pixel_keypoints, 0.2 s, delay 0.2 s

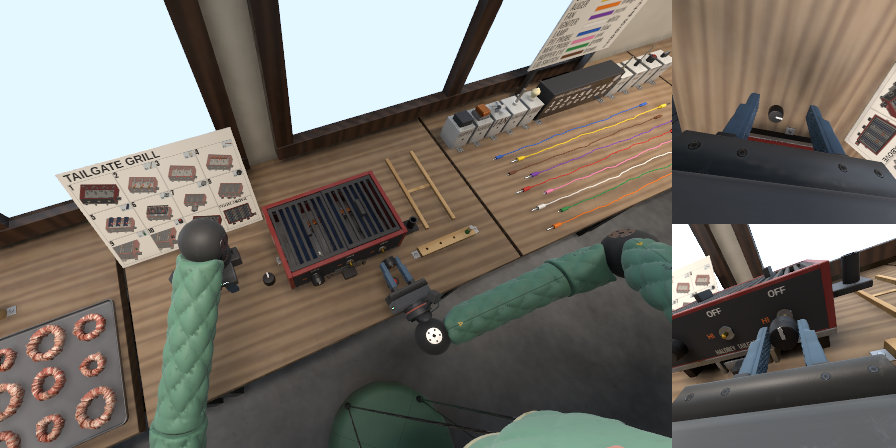R 150 112 875, -44 -81 40, 89 -33 31, 35. L -264 130 793, -4 47 88, -40 -82 42, 60. Base. Camera 905, 4 -47 -88

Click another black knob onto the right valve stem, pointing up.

R574618498550561507555557495 L381549500 B500500500
